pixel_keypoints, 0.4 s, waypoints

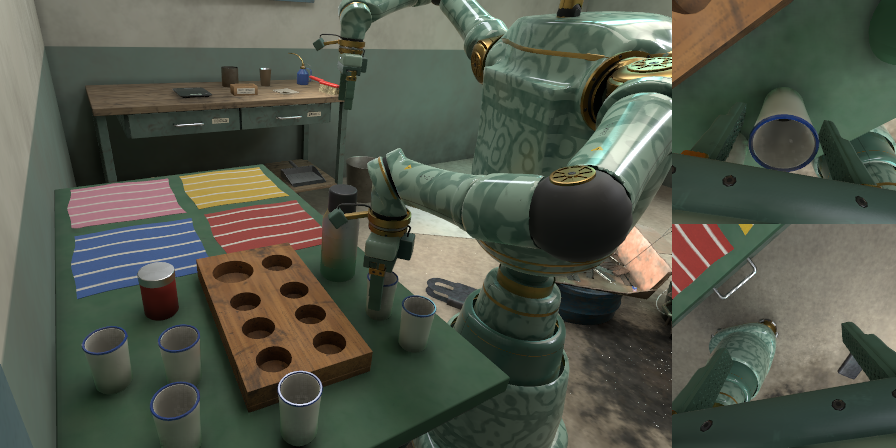R 25 -336 1181, -11 89 44, -11 -45 88, 110. L 78 114 764, -5 89 46, 31 -42 85, 74. Base. Camera 1297, 6 -89 -45

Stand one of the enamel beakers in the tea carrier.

R513244500 L549506501548577495538616506
